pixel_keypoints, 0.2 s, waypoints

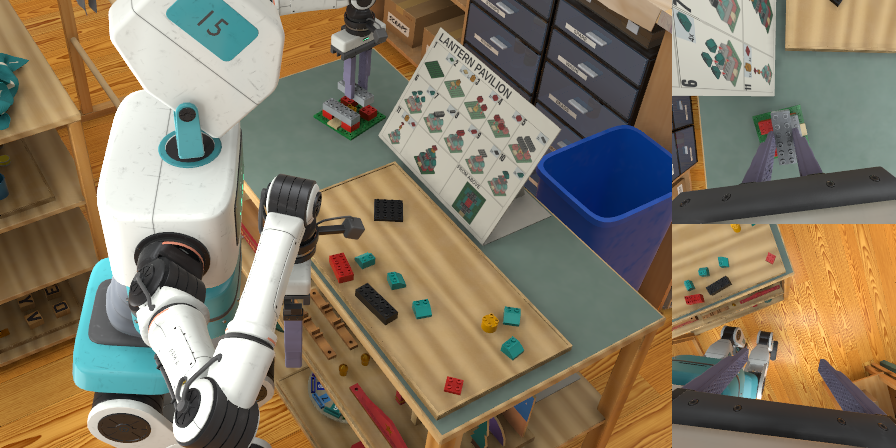R -64 151 1384, -3 71 71, 2 71 -71, 128. L 48 -321 2163, -2 72 70, -76 44 -48, 30. Base. Camera 2146, 3 -71 -70

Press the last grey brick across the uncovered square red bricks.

R457567500 L524226516519292519525287512 B500500500
